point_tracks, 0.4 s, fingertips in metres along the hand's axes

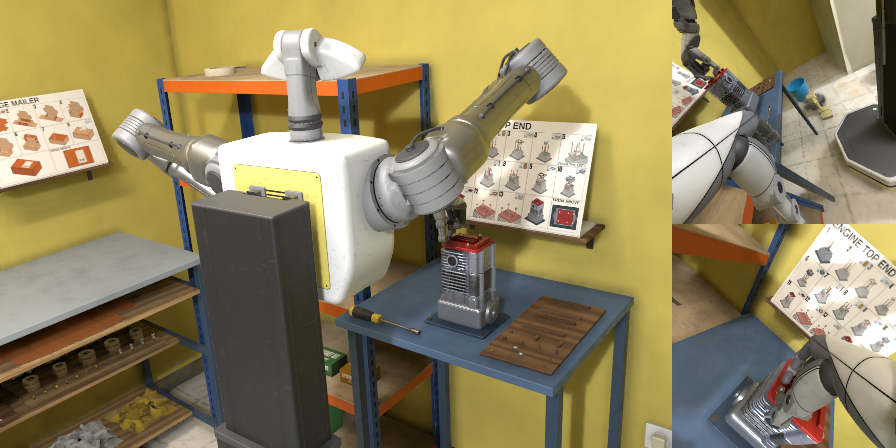R 292 40 1663, 9 95 30, 54 -30 79, 6, tips 17 35 122, 18 67 124, 7 46 80, -11 44 71. L -135 178 1747, 8 95 31, -93 -4 36, 74, tips 9 10 133, 16 -112 134, 6 -47 81, -11 -43 72. Base. Camera 817, -8 -95 -31
0: (445.5, 193.9, 1.627)
1: (445.1, 239.7, 1.653)
2: (449.0, 236.6, 1.673)
3 thumb: (0.017, 0.035, 0.122)
4 index: (0.018, 0.067, 0.124)
5 middle: (0.007, 0.046, 0.080)
6 ring: (-0.011, 0.044, 0.071)
10: (281.1, 247.1, 1.710)
11: (270.4, 286.7, 1.764)
12: (301.3, 289.4, 1.730)
13 thumb: (0.009, 0.010, 0.133)
14 index: (0.016, -0.112, 0.134)
15 middle: (0.006, -0.047, 0.081)
16 ring: (-0.011, -0.043, 0.072)
base: (0.000, 0.000, 0.000)

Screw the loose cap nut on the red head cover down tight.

0: (446.2, 193.8, 1.626)
1: (447.5, 239.4, 1.654)
2: (447.1, 236.8, 1.673)
3 thumb: (0.018, 0.041, 0.122)
4 index: (0.019, 0.062, 0.124)
5 middle: (0.007, 0.047, 0.080)
10: (281.2, 247.0, 1.710)
11: (270.4, 286.6, 1.764)
12: (301.4, 289.3, 1.730)
14 index: (0.017, -0.113, 0.134)
